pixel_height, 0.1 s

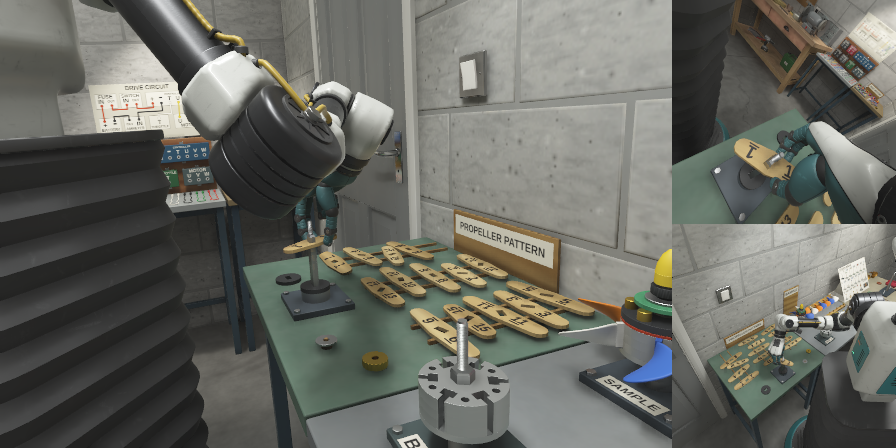R -46 199 774, -5 100 -6, -71 0 71, 28, tips 15 24 124, 24 68 126, 6 67 125, -10 43 56, -22 42 51. Base. Camera 322, -2 22 97, 100 7 0

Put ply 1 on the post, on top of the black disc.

R318249098500500500485t502520495i498488497m500493497r500499500l501499501 B500500500
